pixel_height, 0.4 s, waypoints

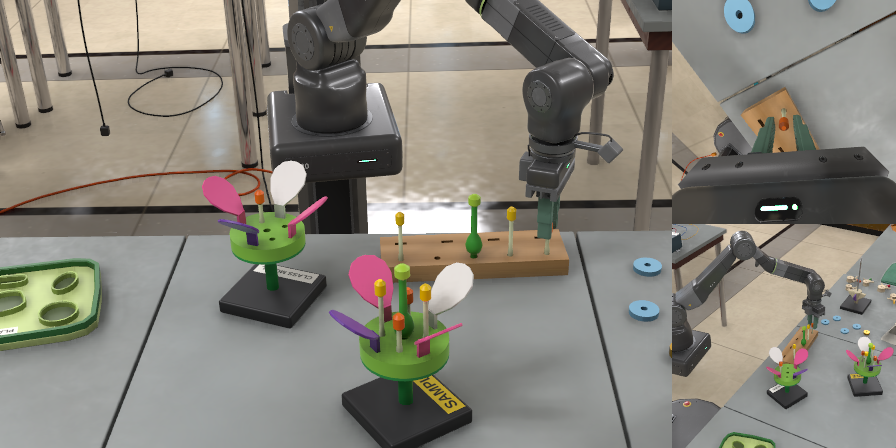R 281 798 1355, -1 100 0, -42 0 -91, 26. Camera 878, -3 50 87, 100 6 0

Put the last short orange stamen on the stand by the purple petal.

R547224080500500500485
